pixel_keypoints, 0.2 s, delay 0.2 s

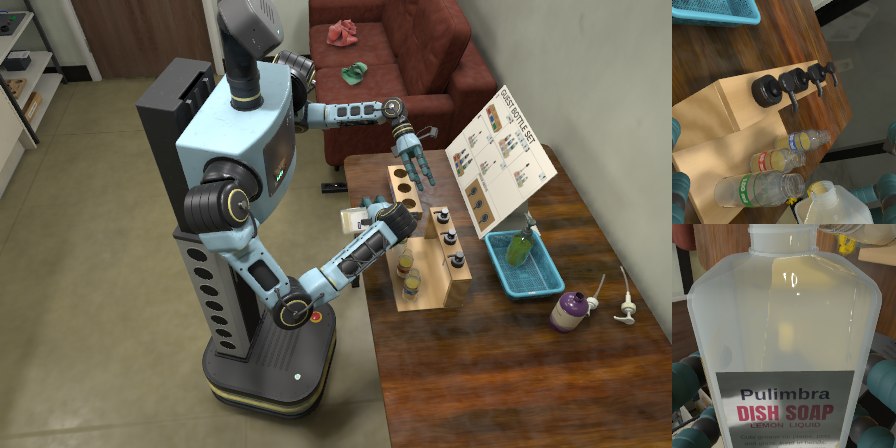R 94 -15 1303, -21 -4 98, 13 99 7, 58, tips 18 -36 130, 19 37 131, -19 37 131, -19 -37 131. L 241 -124 1345, 32 92 -24, -33 -13 -93, 112, tips 19 66 131, 19 -66 131, -19 -66 131, -19 66 131. Base. Camera 1132, 0 -66 -75

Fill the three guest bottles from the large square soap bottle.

R555487495536468493535502491t500534490i500451479m500451479r500548480 L569376500 B500500500
